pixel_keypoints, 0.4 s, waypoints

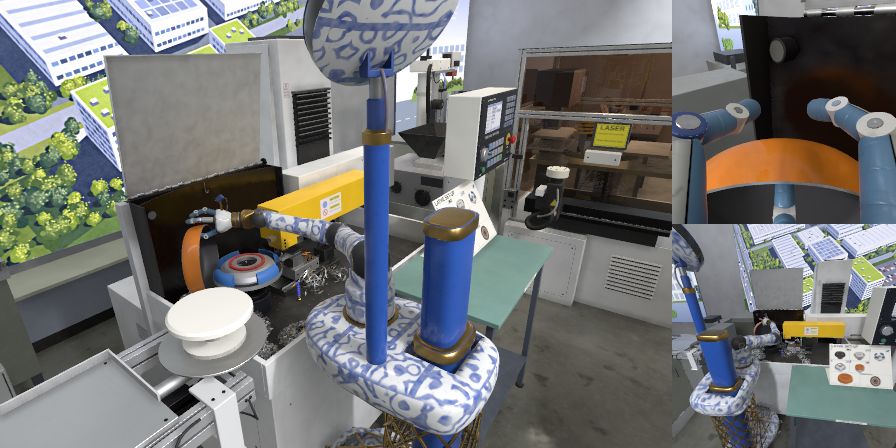R -538 -4 1521, -99 7 -7, -6 14 99, 48, tips 0 -32 146, 28 16 146, -28 17 146. Base. Camera 947, -4 -93 -38

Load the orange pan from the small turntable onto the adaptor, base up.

R401493508368496513371499503t500501500i500500500m514491495 B500500500
